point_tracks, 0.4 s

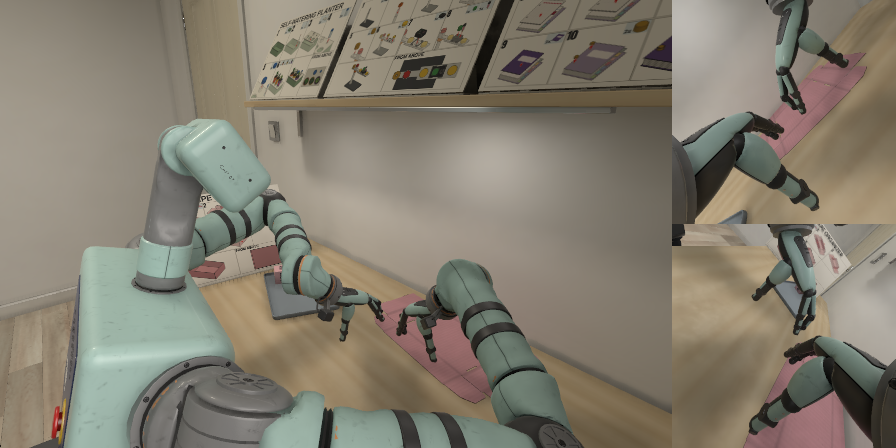R 164 244 738, 3 95 31, -48 -26 84, 81, tips 13 -10 103, 18 89 104, 3 88 105. L 57 226 792, 19 90 40, -86 35 -38, 81, tips 13 10 103, 18 -89 104, 4 -89 105. Base. Camera 1314, -2 -95 -32
0: (417.6, 289.8, 0.701)
1: (432.3, 356.2, 0.695)
2: (399.6, 329.8, 0.780)
3: (0.013, -0.010, 0.103)
4: (0.018, 0.089, 0.104)
5: (0.003, 0.088, 0.105)
10: (351.8, 280.2, 0.744)
11: (341.5, 336.3, 0.773)
12: (379.5, 315.4, 0.811)
13: (0.013, 0.010, 0.103)
14: (0.018, -0.089, 0.104)
15: (0.004, -0.089, 0.105)
base: (0.000, 0.000, 0.000)

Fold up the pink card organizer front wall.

0: (417.5, 289.9, 0.701)
1: (428.6, 353.5, 0.704)
2: (402.4, 332.3, 0.772)
4: (0.014, 0.089, 0.104)
5: (0.005, 0.036, 0.064)
10: (351.7, 280.4, 0.744)
11: (341.4, 336.5, 0.773)
12: (379.4, 315.6, 0.811)
13: (0.013, 0.010, 0.104)
15: (0.003, -0.090, 0.106)
